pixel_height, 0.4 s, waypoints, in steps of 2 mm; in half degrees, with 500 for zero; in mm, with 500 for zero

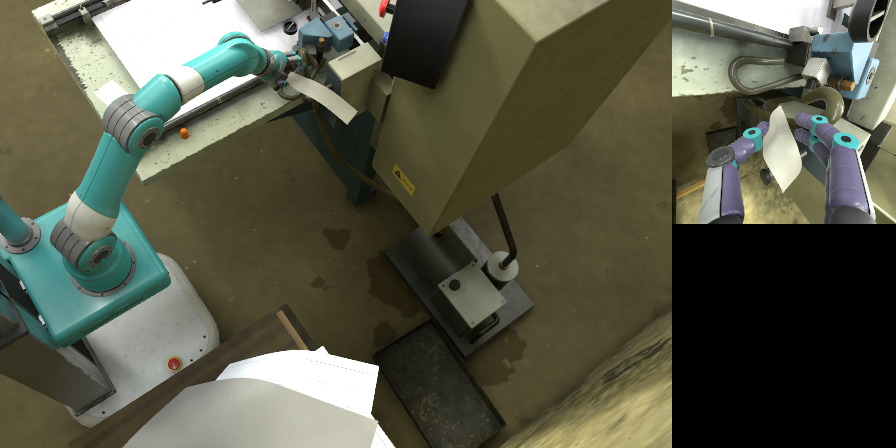R 2 1238 928, 49 77 40, 53 -63 56, 23, tips 0 -20 122, 10 18 123, -10 17 123. Camera 2163, 8 91 40, 100 -8 0

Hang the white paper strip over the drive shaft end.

R292073462500500500504t500499500i500503500m500503500
